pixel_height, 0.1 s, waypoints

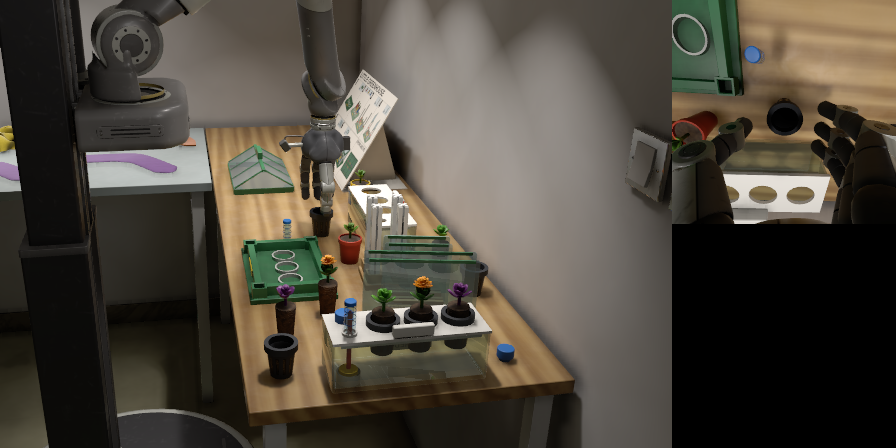R -21 638 1723, 0 100 1, -20 -1 98, 85, tips 0 -56 176, 30 53 178, 0 53 178, -30 52 178. Base. Camera 734, 1 38 93, 100 -2 0

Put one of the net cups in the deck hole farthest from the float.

R321206071500500500484t500515499i500491499m500490499r500491499 B501500500
